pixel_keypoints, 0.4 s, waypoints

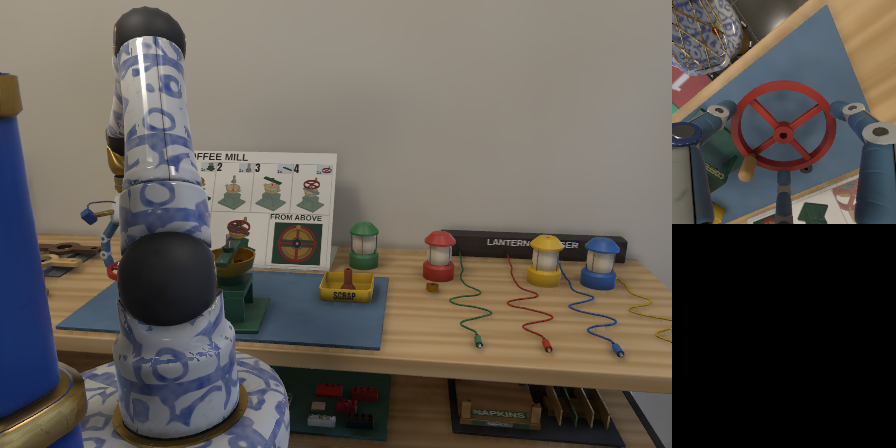R -390 78 1140, -1 96 28, -31 -27 91, 113, tips 0 -66 147, 55 32 147, -55 32 147. Base. Camera 503, 0 -96 -28

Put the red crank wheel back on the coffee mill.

R351386456358492460354470453t500518500i474485499m525485499
